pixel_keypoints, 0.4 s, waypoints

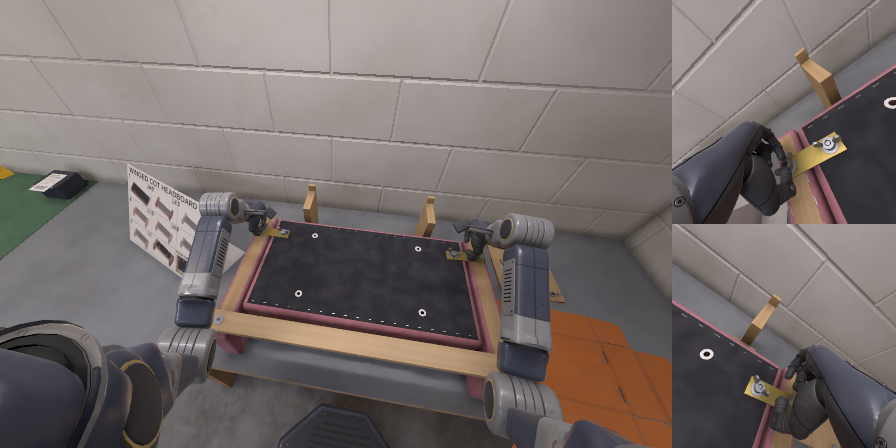R 372 70 712, -1 67 75, 22 -73 65, 16, tips 17 25 106, 17 69 108, 6 43 74, -10 40 66, -22 39 60. L -237 14 800, 0 66 75, -10 75 -66, 4, tips 18 -33 106, 19 -59 108, 7 -45 63, -10 -43 56, -22 -42 50. Base. Camera 768, 0 -67 -75

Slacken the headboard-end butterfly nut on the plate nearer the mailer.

R660493497638541505642533490t499500500i500500500m500500500r500500500l500500500 L416465502425508505426504497t501496498i501505498m500500500r500500500l500500500 B500500500
